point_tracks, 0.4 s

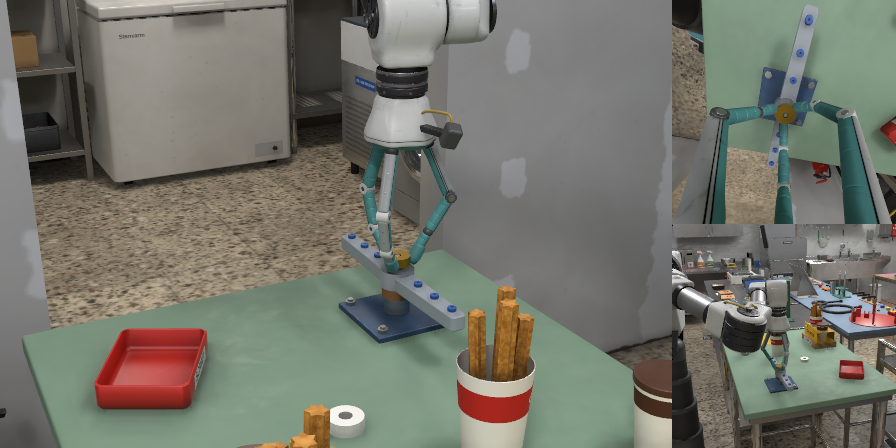R 76 40 1134, 1 93 36, -99 6 -14, 25, tips 0 -17 198, 18 11 199, -16 8 199. Base. Camera 522, -1 -93 -36
0: (399.3, 161.5, 1.090)
1: (415.3, 254.1, 1.137)
2: (379.6, 256.6, 1.131)
3: (0.000, -0.017, 0.198)
4: (0.018, 0.011, 0.199)
5: (-0.016, 0.008, 0.199)
base: (0.000, 0.000, 0.000)

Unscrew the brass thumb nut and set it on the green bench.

0: (398.9, 161.6, 1.087)
1: (402.5, 251.5, 1.143)
2: (393.1, 260.2, 1.118)
3: (0.000, -0.007, 0.195)
4: (0.002, -0.002, 0.193)
5: (-0.002, 0.007, 0.195)
